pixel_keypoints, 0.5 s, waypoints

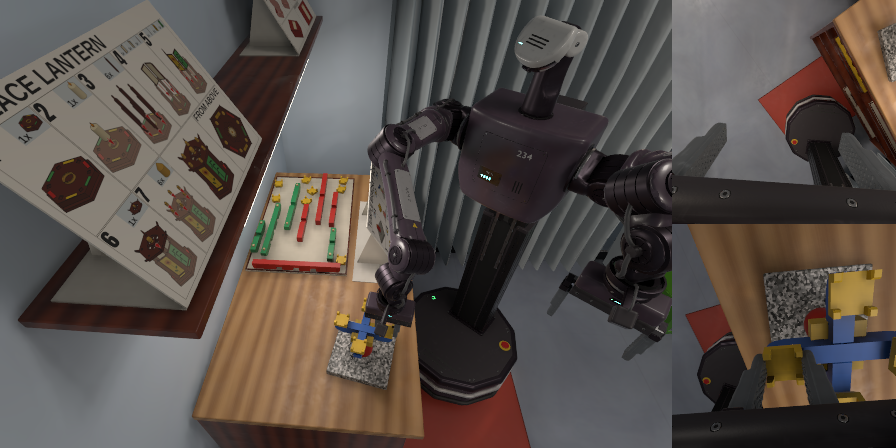R 130 271 928, 3 71 70, -96 -17 21, 33. L 434 180 620, 3 72 69, -71 -47 52, 110. Base. Camera 1806, -3 -72 -69

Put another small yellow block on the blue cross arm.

R553617499564661497536651501 L787593500712622500794693500 B499500500
